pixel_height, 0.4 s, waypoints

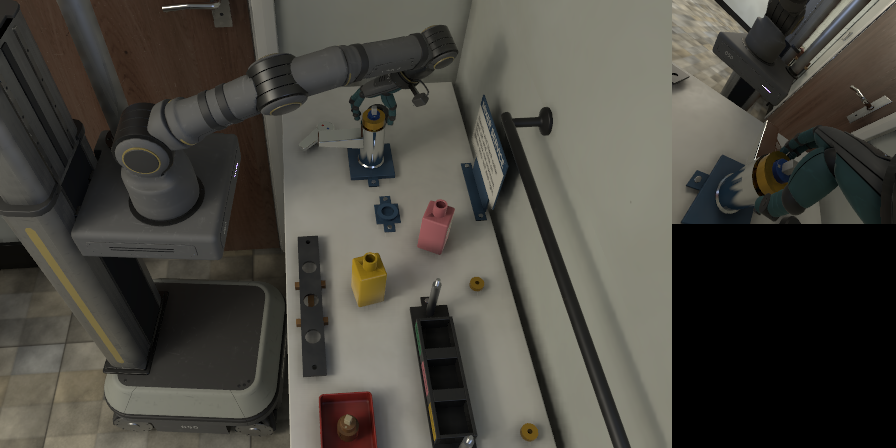R 80 866 931, 0 100 0, -97 0 26, 57, tips 13 5 105, 17 74 106, 4 75 106. Base. Camera 1007, 0 80 60, 100 0 0

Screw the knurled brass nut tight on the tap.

R373116142499476500499t500500500i500500500m500500500 B500500500
